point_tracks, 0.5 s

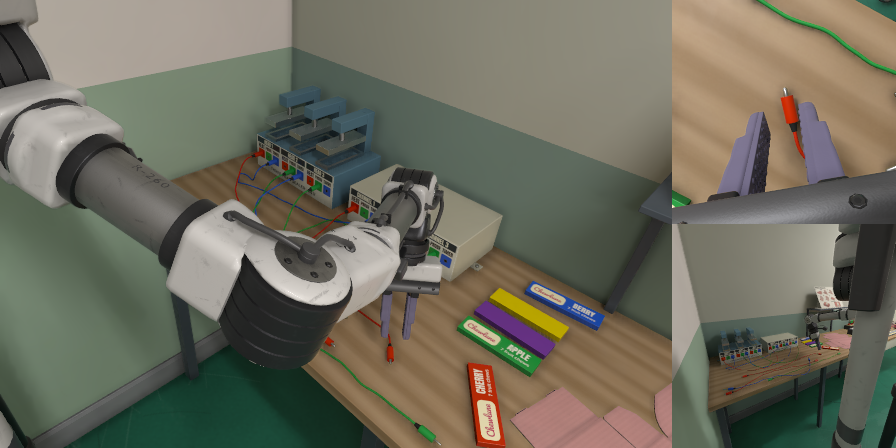R 95 167 763, -8 96 26, -100 -9 3, 23. Base. Camera 631, 6 -81 -58
0: (403.1, 256.9, 0.732)
1: (408.1, 329.5, 0.763)
2: (381.0, 327.0, 0.764)
base: (0.000, 0.000, 0.000)

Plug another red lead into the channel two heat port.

0: (399.2, 273.5, 0.754)
1: (404.2, 343.6, 0.784)
2: (377.8, 341.3, 0.784)
